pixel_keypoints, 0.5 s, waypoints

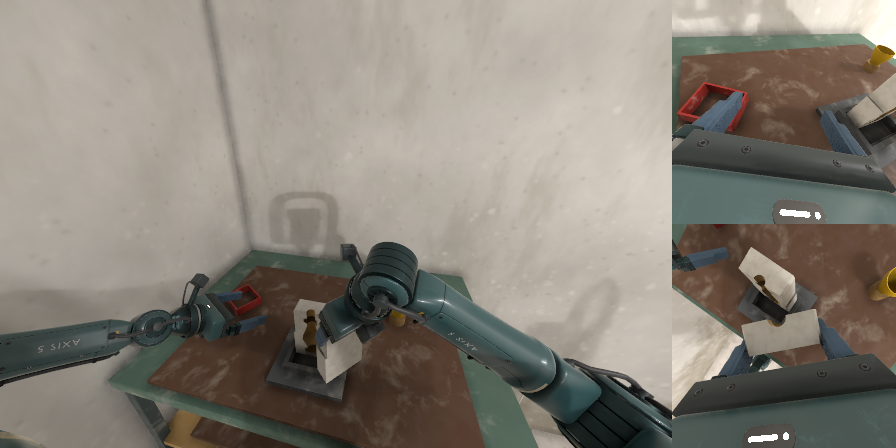R 10 195 420, -26 65 72, 84 -23 50, 80. L -230 219 589, 58 11 81, 75 32 -58, 110. Base. Camera 539, 0 -91 -41

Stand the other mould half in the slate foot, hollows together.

R462616501448646585495648460 L359589589412619562392585568 B500500500
